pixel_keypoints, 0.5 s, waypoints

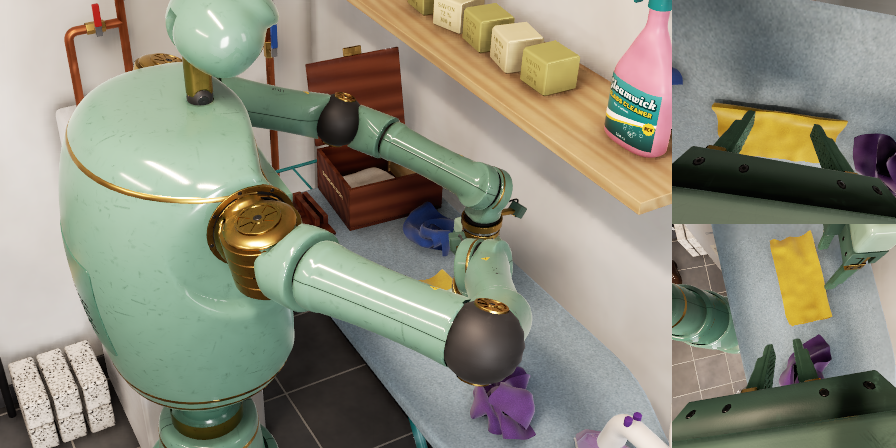R 198 161 1518, -4 49 87, 89 -39 25, 26. L 250 111 1716, 1 82 57, 37 53 -77, 78. Base. Camera 2016, -1 -82 -58

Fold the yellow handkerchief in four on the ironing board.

R637603497612659498636641498 L646513501656619501626571502
